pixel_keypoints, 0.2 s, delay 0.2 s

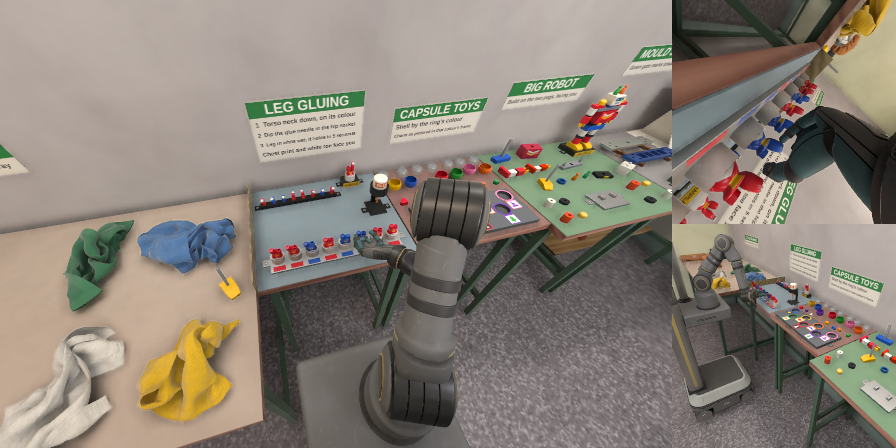R 84 34 746, -23 -62 75, -97 22 -12, 21, tips 13 16 105, 13 63 105, 5 36 62. Base. Head -15 48. Camera 1443, 0 -67 -74

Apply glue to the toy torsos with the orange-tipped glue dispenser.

R532519477531469462520473474t500500500i500500500m500500499 B500500500
